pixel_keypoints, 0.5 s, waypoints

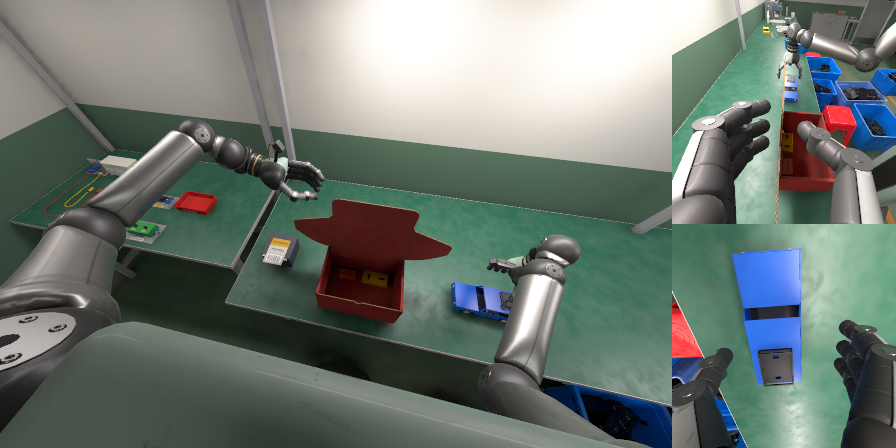R 542 204 734, 0 60 80, 24 -78 58, 113, tips 0 -66 144, 23 65 146, 0 65 147, -23 65 147. L -60 -96 613, 92 36 15, -21 78 -59, 29, tips 0 24 145, 23 -23 147, 0 -23 146, -23 -23 146. Base. Head 12 52. Camera 1581, 0 -61 -79

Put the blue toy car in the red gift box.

R682584533662637526655576531t500500500i500500500m500500500r500500500 L436421499475458495480436503t500501500i500500499m500500500r500500500 B500500500
